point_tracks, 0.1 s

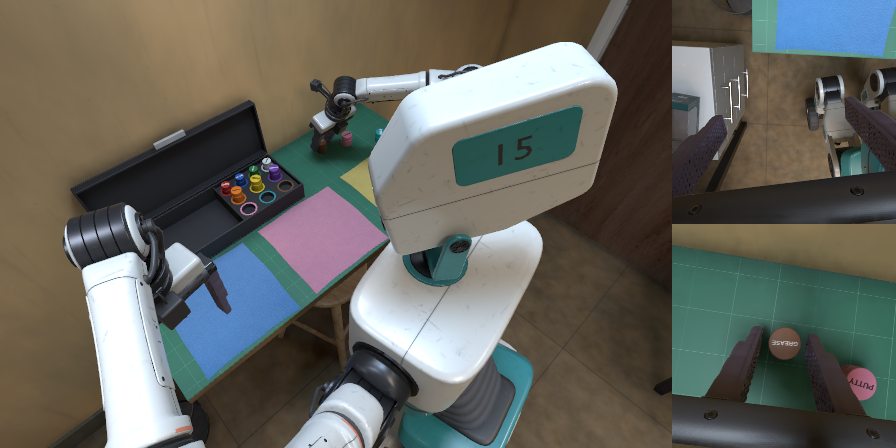R -46 -254 1253, -27 31 91, 74 -54 40, 46. L -221 173 604, 2 61 79, 60 -64 48, 128. Base. Camera 1646, -2 -61 -79
0: (330.1, 120.5, 1.143)
1: (312.1, 146.4, 1.239)
2: (328.1, 136.6, 1.266)
10: (158.8, 301.8, 0.509)
11: (223.9, 302.2, 0.639)
12: (147.3, 378.9, 0.568)
base: (0.000, 0.000, 0.000)

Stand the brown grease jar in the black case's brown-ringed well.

0: (330.1, 121.1, 1.144)
1: (314.7, 145.4, 1.244)
2: (325.9, 138.5, 1.263)
10: (158.8, 301.8, 0.509)
11: (223.9, 302.3, 0.639)
12: (147.2, 379.0, 0.568)
